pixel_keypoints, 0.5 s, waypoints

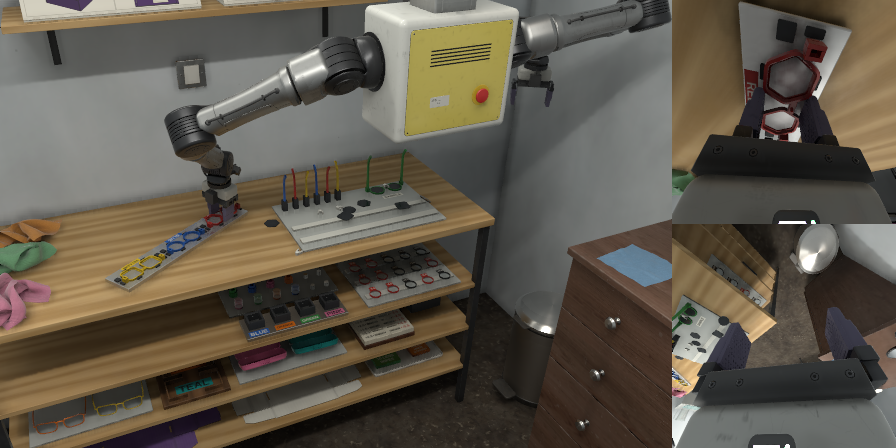R 606 -386 1936, -1 86 51, 98 10 -15, 94. L -347 -36 1872, -6 81 58, 84 35 -41, 45. Base. Camera 959, 0 -86 -51

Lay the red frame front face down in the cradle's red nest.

R698258500 L382432503392488501378481500 B500500500
